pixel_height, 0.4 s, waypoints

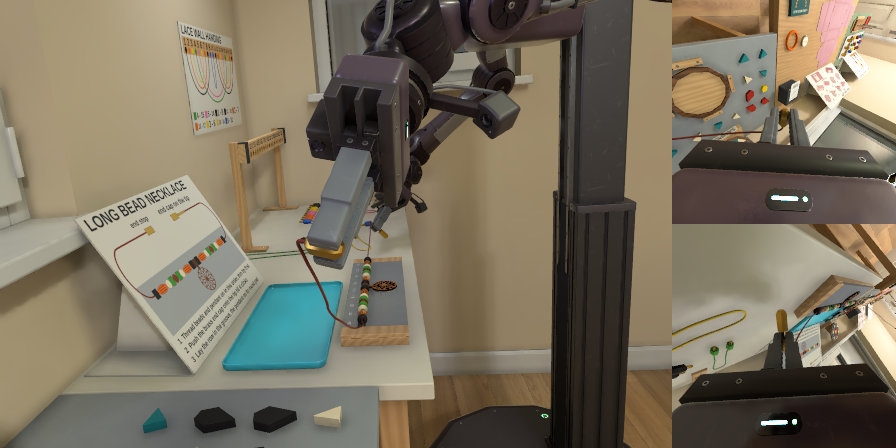R 78 348 1343, -51 53 -68, 54 -42 -73, 4. L -11 93 333, -37 62 -69, -6 -76 -65, 14. Base. Camera 417, -2 24 97, 100 8 0

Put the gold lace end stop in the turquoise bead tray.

R376232048500500500496 L331212337500500500494 B500500500
